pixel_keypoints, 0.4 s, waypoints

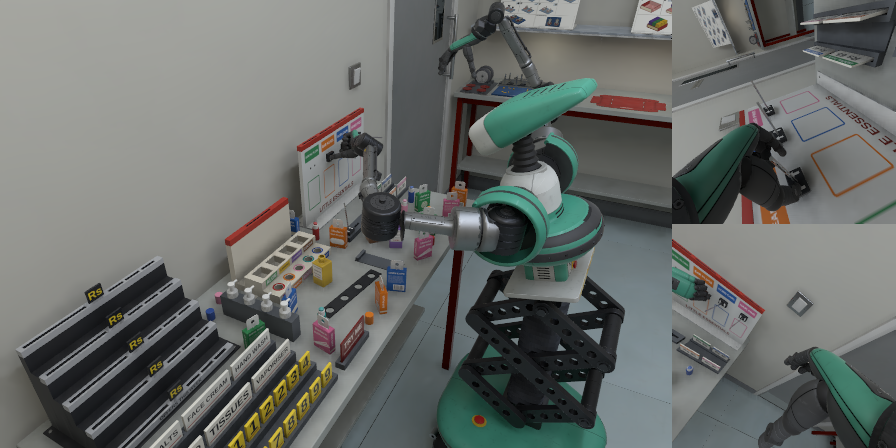R 416 -518 1714, 3 86 51, -85 -24 47, 96, tips 15 -12 123, 21 106 124, 4 106 125, -13 107 122, -28 104 102. L 8 -238 1678, -78 13 62, -52 42 -74, 28, tips 17 -17 125, 15 -76 125, 6 -44 74, -10 -40 66, -21 -39 59. Base. Camera 1675, -3 -86 -51

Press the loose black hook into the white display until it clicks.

R622219501635277501602271501 L526381504495396507501390502t497500499m500500500r500500500l500500500 B500500500
